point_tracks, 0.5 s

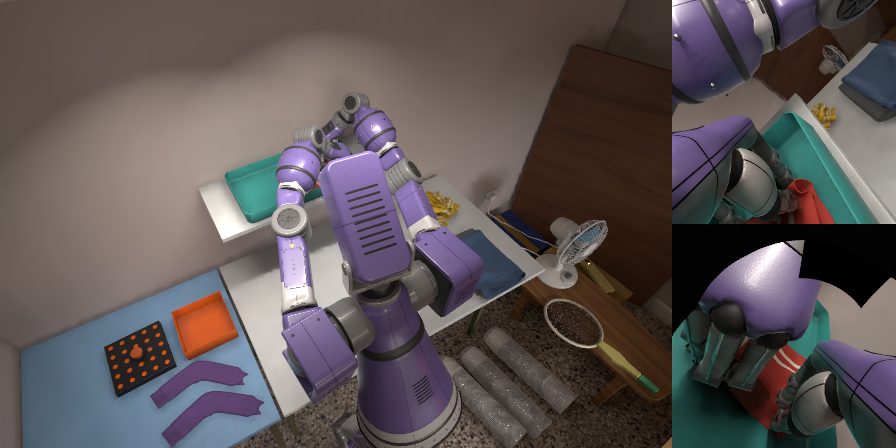R -40 -236 1440, -7 51 86, -91 31 -26, 0, tips 15 37 126, 22 52 126, 2 52 127, -13 48 122. L 5 -176 1380, -7 51 86, -87 39 -31, 1, tips 15 -34 125, 22 -50 126, 4 -50 127, -12 -47 121. Base. Camera 1329, -3 -67 -74
0: (325.4, 131.1, 1.337)
1: (326.2, 154.4, 1.443)
2: (320.9, 155.9, 1.437)
3: (0.015, 0.037, 0.126)
4: (0.022, 0.052, 0.126)
5: (0.002, 0.052, 0.127)
6: (-0.013, 0.048, 0.122)
10: (339.4, 146.1, 1.277)
11: (333.7, 171.3, 1.377)
12: (339.1, 169.0, 1.383)
13: (0.015, -0.034, 0.125)
14: (0.022, -0.050, 0.126)
15: (0.004, -0.050, 0.127)
16: (-0.012, -0.047, 0.121)
base: (0.000, 0.000, 0.000)

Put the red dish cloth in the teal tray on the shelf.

0: (326.2, 130.7, 1.339)
1: (331.1, 152.8, 1.449)
2: (317.5, 156.8, 1.435)
3: (0.015, 0.024, 0.124)
4: (0.021, 0.069, 0.125)
5: (0.004, 0.068, 0.125)
6: (-0.012, 0.069, 0.121)
10: (340.5, 145.5, 1.278)
11: (331.1, 172.1, 1.374)
12: (343.6, 167.0, 1.389)
13: (0.015, -0.026, 0.125)
14: (0.021, -0.068, 0.125)
15: (0.004, -0.068, 0.125)
16: (-0.012, -0.068, 0.121)
